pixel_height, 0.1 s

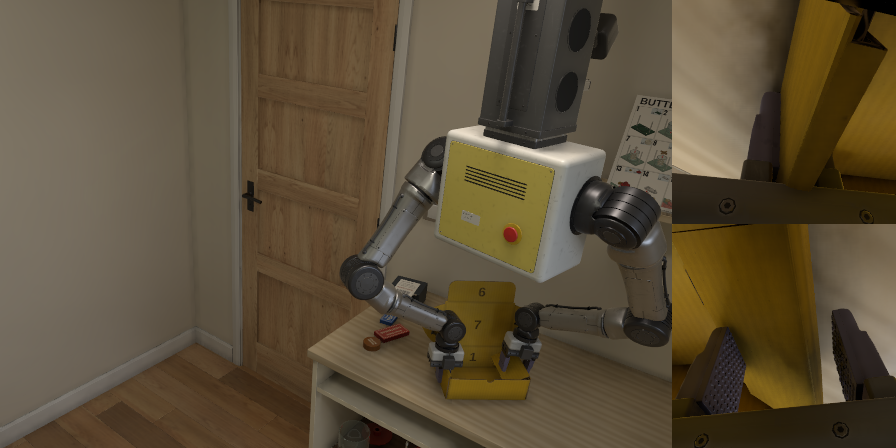R 593 1011 1429, -11 99 0, 99 12 5, 62. L 378 1050 1416, 0 100 0, 100 0 5, 9. Base. Camera 1076, 2 38 93, 100 -6 0

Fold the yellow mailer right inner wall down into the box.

R516368055500500490460 L441375024500500500540 B500500500
